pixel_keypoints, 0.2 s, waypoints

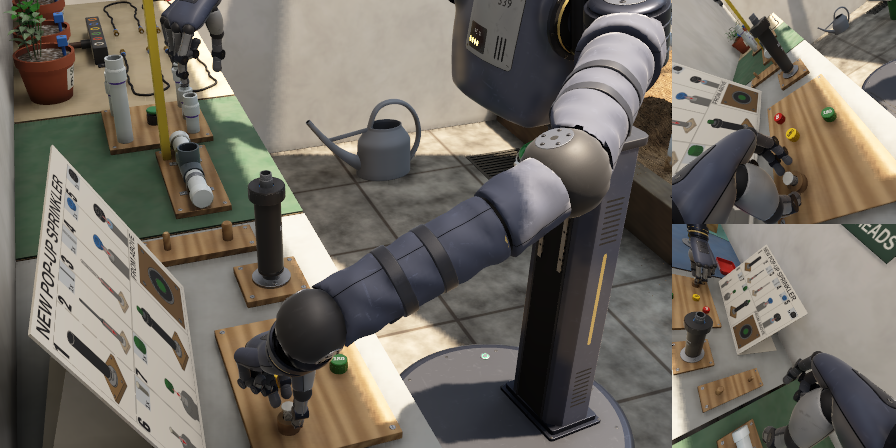R -215 -243 1356, 1 86 51, -57 43 -70, 40, tips 15 9 125, 15 84 125, 7 44 74, -10 40 66, -21 39 59. L -58 216 1026, 1 86 52, 47 46 -76, 31, tips 15 -21 125, 24 -71 126, 6 -64 126, -9 -40 66, -21 -39 60. Base. Camera 1546, -1 -86 -52

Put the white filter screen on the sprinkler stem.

R358159500378261501351280499t500500500i500500500m500500500r500500500l500500500 L448651501459783505445753497t500495499i500507499m500506499r500500500l500500500 B500500500
